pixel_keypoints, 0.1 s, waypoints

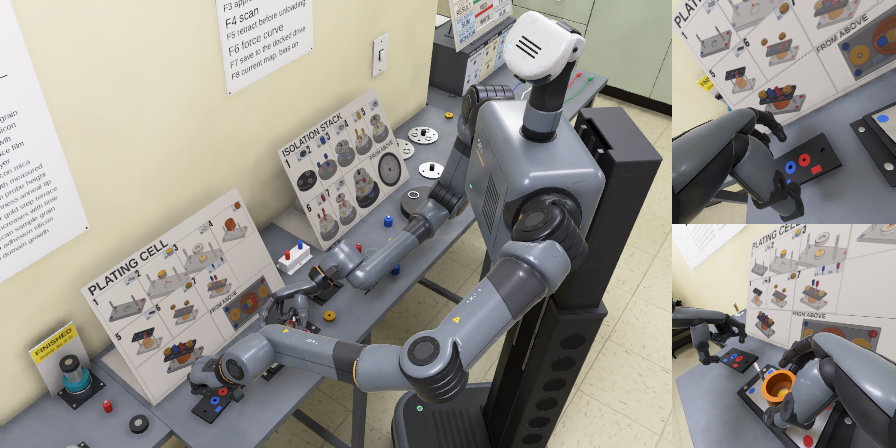R -124 246 1412, -20 97 -14, -97 -17 19, 58, tips 17 9 124, 27 84 125, 6 84 125, -13 40 66. L -251 351 1302, -2 75 67, 90 30 -31, 38, tips 17 -9 115, 27 -84 116, 6 -44 74, -13 -40 67. Base. Camera 1167, 0 -75 -67

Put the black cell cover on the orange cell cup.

R457569499464651499429639500t500500500i500500500m500499500r500500501 L374694500392752501370739499t500499499i500500500m500500500r500500500
